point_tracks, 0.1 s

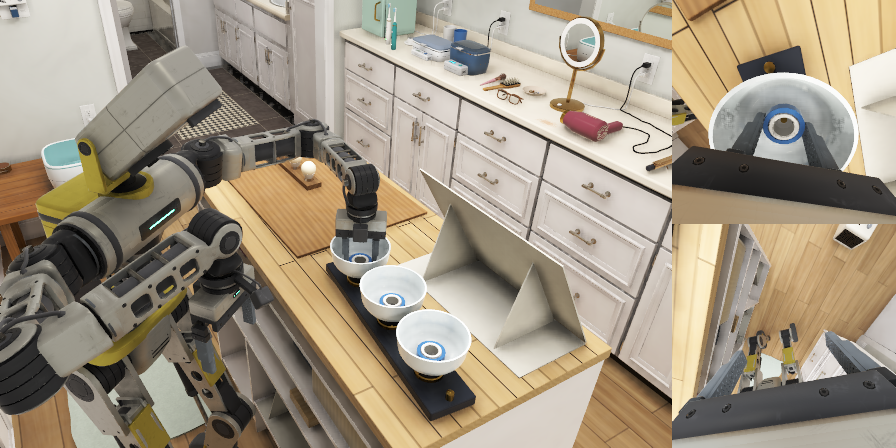R -172 188 932, 0 84 55, -40 50 -76, 110. L 56 80 1323, 0 84 55, 100 5 -8, 53. Base. Camera 881, 0 -83 -55
0: (221.0, 281.3, 0.866)
1: (249.8, 313.8, 0.981)
2: (206.1, 366.6, 0.882)
10: (360.5, 213.9, 1.257)
11: (375.1, 258.7, 1.320)
12: (343.6, 257.0, 1.326)
base: (0.000, 0.000, 0.000)

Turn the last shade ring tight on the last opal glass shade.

0: (221.0, 281.5, 0.865)
1: (249.8, 314.0, 0.981)
2: (206.1, 366.8, 0.882)
10: (360.5, 214.5, 1.257)
11: (370.8, 262.8, 1.309)
12: (348.0, 254.1, 1.337)
